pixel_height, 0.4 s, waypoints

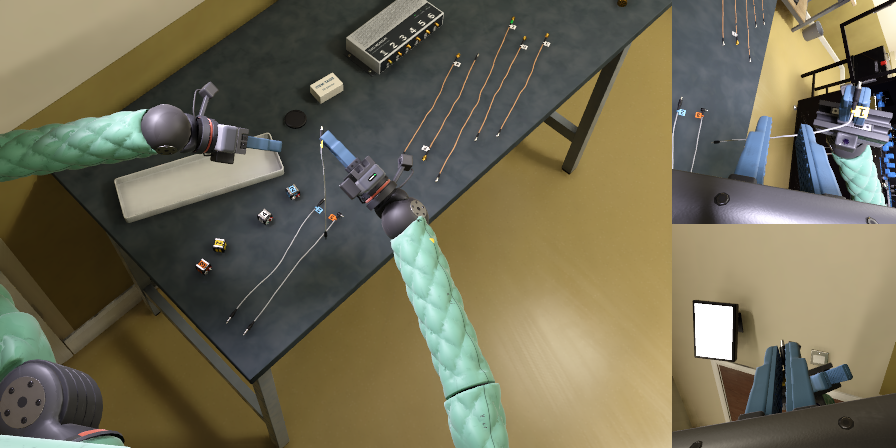R -36 1220 873, -68 -40 61, -13 89 44, 5. L -145 1253 883, 85 49 17, 50 -67 -55, 24. Camera 1581, -1 87 49, 100 2 0

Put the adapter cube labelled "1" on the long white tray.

R328139366512490465495 L251169267506534543500
